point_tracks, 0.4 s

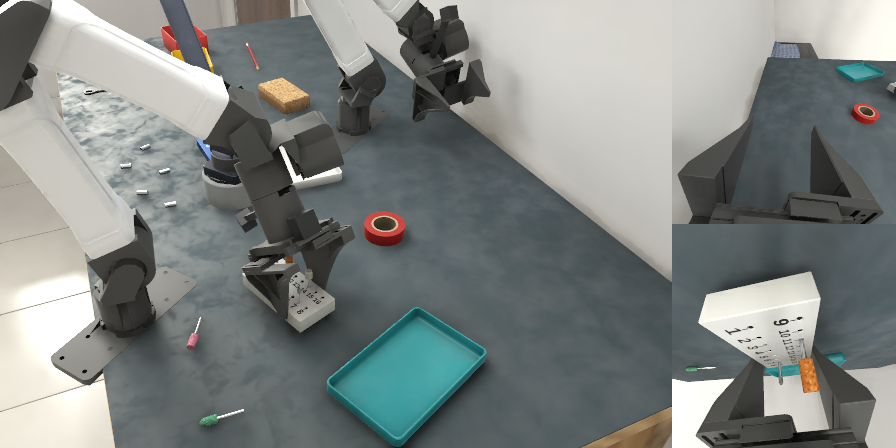R -47 98 783, 38 91 17, 73 -41 55, 60. L 222 -216 1026, 39 78 -50, -92 35 -17, 75. Camera 578, 0 -79 -61
0: (262.1, 214.1, 0.763)
1: (275.2, 313.1, 0.761)
2: (321.8, 284.0, 0.805)
10: (432.1, 52.0, 1.086)
11: (440.4, 105.4, 1.018)
12: (489.5, 87.9, 1.035)

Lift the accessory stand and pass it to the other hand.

0: (248.1, 223.5, 0.735)
1: (288.6, 315.1, 0.750)
2: (312.3, 279.8, 0.800)
